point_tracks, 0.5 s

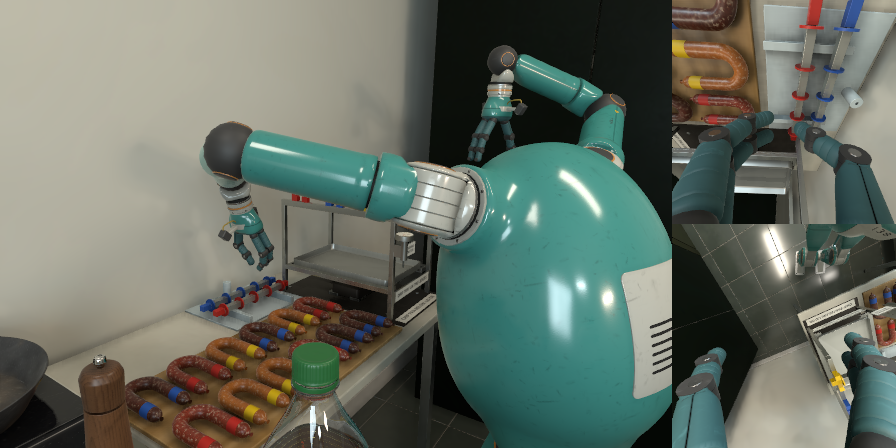R 415 -184 1235, -2 97 23, -83 11 -54, 126, tips 0 -75 146, 12 74 147, -12 74 147. L -199 93 1171, 16 87 47, -83 -14 55, 22, tips 0 20 145, 12 -19 147, -12 -19 147. Base. Camera 504, 1 -97 -23
0: (497.0, 106.4, 1.207)
1: (510.1, 152.4, 1.274)
2: (473.9, 154.3, 1.195)
3: (0.000, -0.075, 0.146)
4: (0.012, 0.074, 0.147)
5: (-0.012, 0.074, 0.147)
10: (243.2, 218.3, 1.115)
11: (249.3, 258.7, 1.183)
12: (261.5, 261.7, 1.160)
13: (0.000, 0.020, 0.145)
14: (0.012, -0.019, 0.147)
15: (-0.012, -0.019, 0.147)
base: (0.000, 0.000, 0.000)

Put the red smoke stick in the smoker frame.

0: (497.1, 106.5, 1.207)
1: (510.2, 152.5, 1.274)
2: (474.0, 154.4, 1.195)
10: (227.1, 233.7, 1.123)
11: (233.8, 272.9, 1.191)
12: (245.7, 276.3, 1.168)
14: (0.012, -0.020, 0.147)
15: (-0.012, -0.020, 0.146)
